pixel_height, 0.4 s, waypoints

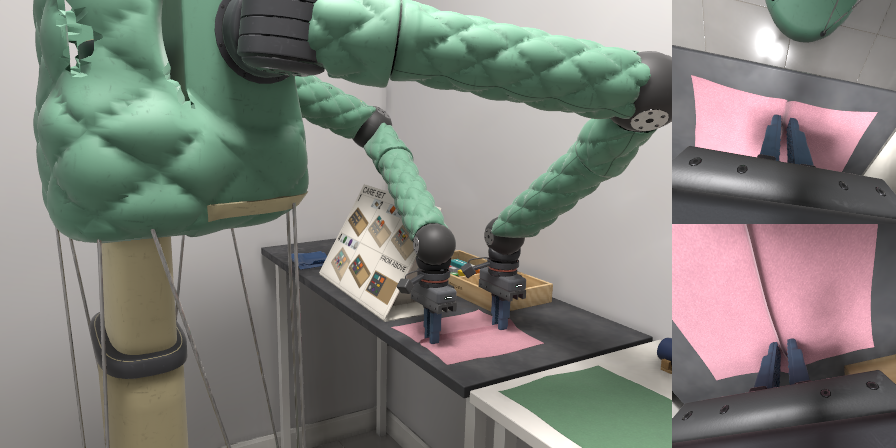R 374 524 1309, 0 100 0, -40 0 92, 11. L 206 524 1234, 0 100 0, -40 0 92, 10. Base. Camera 537, 0 21 98, 100 1 0

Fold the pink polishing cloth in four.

R499323011500500500499 L431336011500500500499 B500500500
